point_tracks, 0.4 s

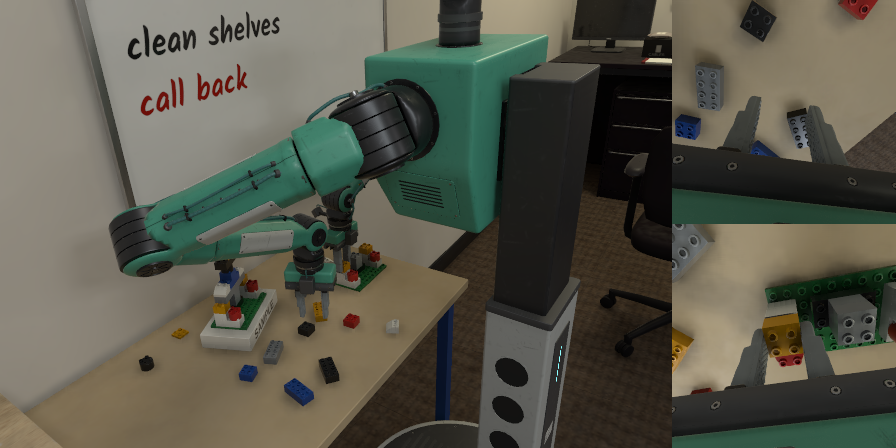R 20 117 1498, 7 90 42, 55 -39 74, 31. L -51 205 1218, 6 90 44, 98 2 -18, 44. Base. Camera 817, -6 -90 -43
0: (339.3, 226.0, 1.447)
1: (337.0, 267.5, 1.479)
2: (346.6, 259.7, 1.517)
10: (308.8, 266.4, 1.165)
11: (326.4, 311.2, 1.212)
12: (299.9, 309.9, 1.223)
base: (0.000, 0.000, 0.000)

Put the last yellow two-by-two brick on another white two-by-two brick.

0: (339.6, 229.1, 1.451)
1: (340.3, 268.0, 1.494)
2: (344.0, 264.9, 1.509)
10: (308.7, 266.4, 1.165)
11: (326.4, 311.3, 1.212)
12: (299.9, 309.9, 1.223)
